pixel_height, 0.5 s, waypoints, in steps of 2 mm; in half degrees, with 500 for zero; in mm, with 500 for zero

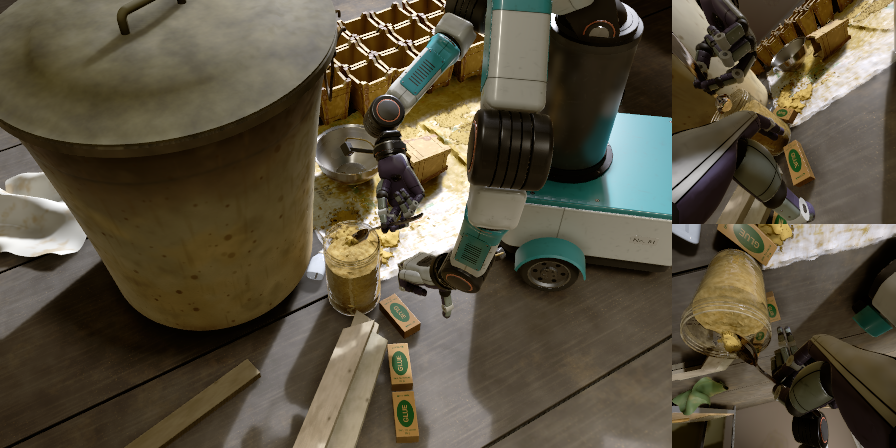R 54 961 908, -25 4 -97, 55 83 -11, 0, tips 16 41 121, 24 54 121, 6 55 123, -8 29 64, -17 31 56. L 126 1086 839, 0 100 0, 61 0 -80, 93, tips 15 10 122, 24 -103 119, 7 -105 122, -9 -31 78, -18 -32 70. Camera 1204, -3 72 69, 100 4 0

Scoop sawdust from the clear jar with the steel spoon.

R376220124483512464500t502510496i498494498m500496498r500500499l501500501 L425292059t500500500i500499500m500500500r500500499l500500500
